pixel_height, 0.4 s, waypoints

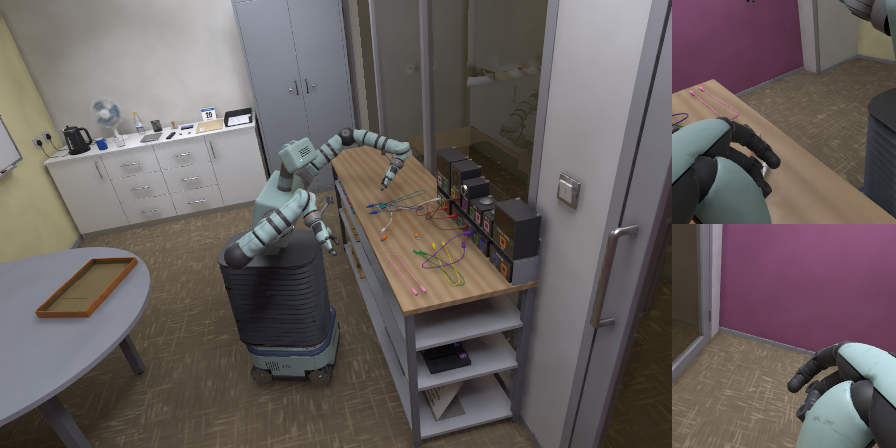R -97 771 1190, 52 85 -2, -3 0 -100, 37, tips 12 5 95, 13 73 96, 5 37 62. L 103 871 1844, -58 81 5, 9 0 100, 37, tips 12 -5 95, 13 -74 96, 5 -36 62. Base. Camera 1013, -7 49 87, 99 13 0

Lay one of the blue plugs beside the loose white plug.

R337249242t500500500i500500500m500500500 L381195097500500500483t501488496i501513495m500500500 B500500500
